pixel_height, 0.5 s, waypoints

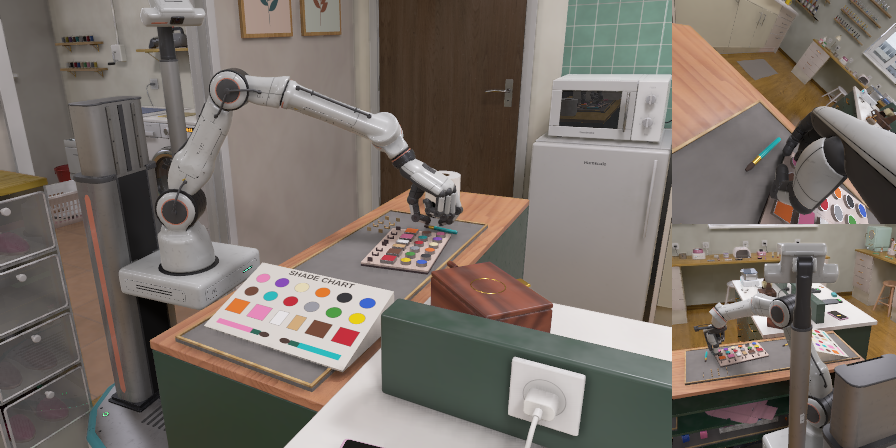R 250 502 1415, -1 100 0, 94 0 -35, 7, tips 24 46 154, 25 87 157, 9 62 105, -14 57 93, -30 56 85. Base. Camera 535, -1 33 95, 100 4 0

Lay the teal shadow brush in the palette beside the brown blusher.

R437223033501436499500t500500500i500499500m500500500r500500500l500500500
